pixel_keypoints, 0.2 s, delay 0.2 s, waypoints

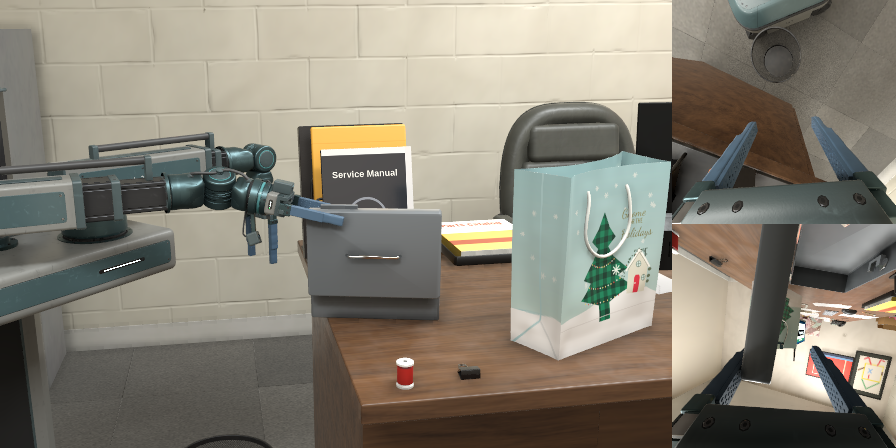R 7 -15 1462, 97 22 -7, 11 -19 98, 80. L -179 74 1876, 1 97 25, -65 -18 74, 80. Camera 556, -1 -97 -25

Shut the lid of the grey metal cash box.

R454460560506492560509496554 L424472500414538500438551500
